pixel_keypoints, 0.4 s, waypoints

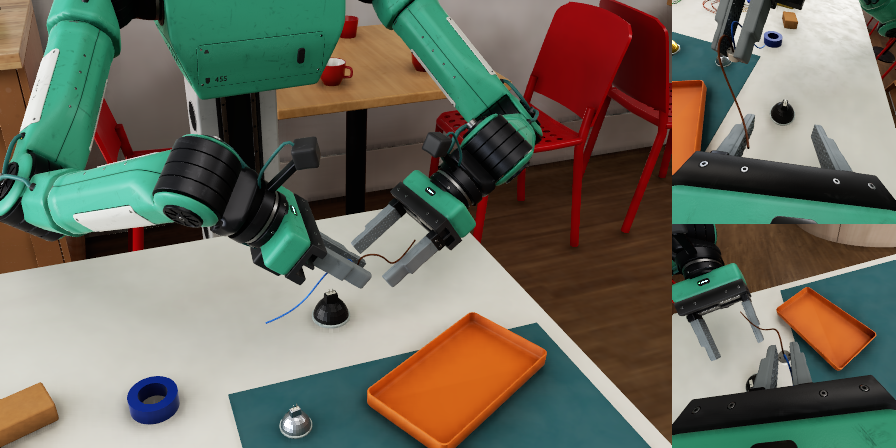R 22 52 776, 76 45 47, 22 50 -84, 16. L 53 44 884, -74 67 -2, -44 -46 77, 75. Camera 1415, 0 -86 -52

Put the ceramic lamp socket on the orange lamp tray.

R512551482591613471597629488 L638404492551473493590523492
